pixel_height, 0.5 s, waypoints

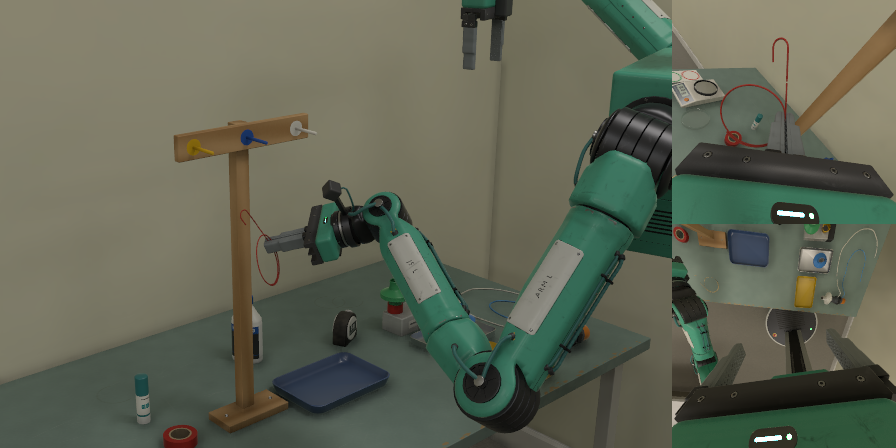R 268 256 1718, 0 100 0, 53 0 85, 110. L -106 553 1541, -94 29 19, 10 -29 95, 1. Camera 924, 0 32 95, 100 -1 0

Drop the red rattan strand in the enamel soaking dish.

R482057669500500500500 L300284262505474439499
